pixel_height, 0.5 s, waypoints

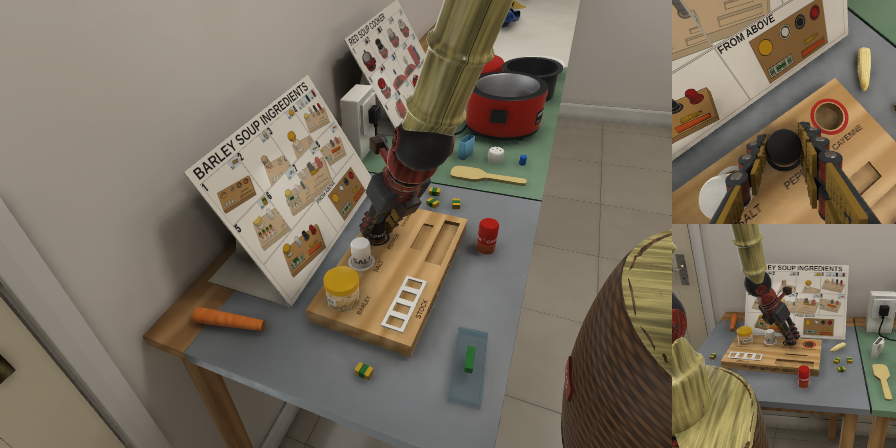R 29 554 686, -24 87 43, 88 0 48, 34. Camera 618, -6 62 78, 100 9 0

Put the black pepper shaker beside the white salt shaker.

R375224061500500500492
